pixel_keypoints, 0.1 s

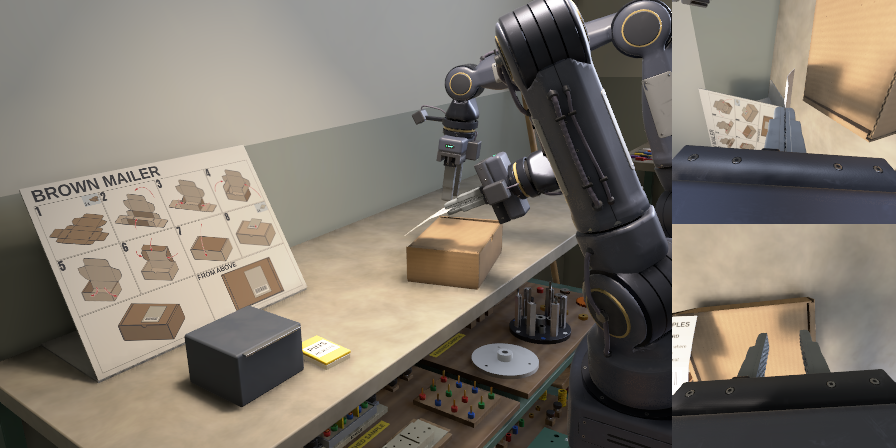R 236 -65 1278, -7 94 34, 43 -28 86, 36. L 211 -31 1119, -78 33 54, 42 90 6, 0. Base. Camera 1297, -5 -96 -28

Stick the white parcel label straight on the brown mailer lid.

R621366500609456500616447500 L690430541632473537626455537 B500500500
